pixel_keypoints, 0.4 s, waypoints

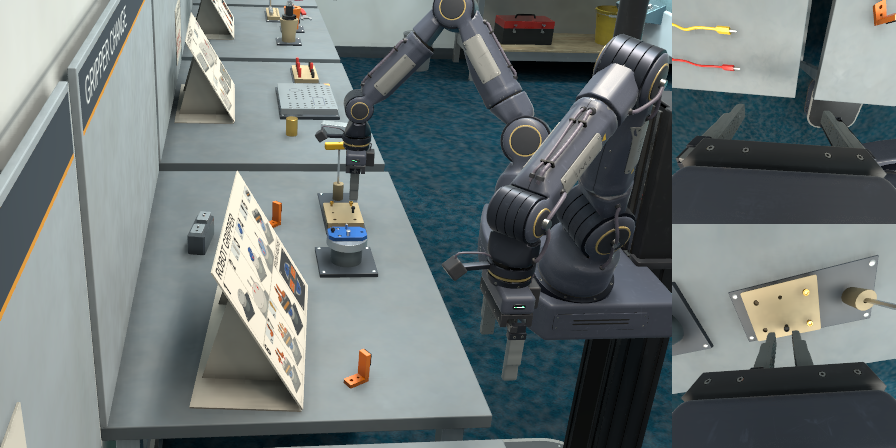R 44 -78 2108, -4 90 43, 2 -43 90, 22. L 244 187 1282, -5 90 43, -11 -44 89, 110. Base. Camera 921, 5 -90 -43

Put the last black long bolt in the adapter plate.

R520391505517464505517454505 L670580500648649500672722500 B500500500
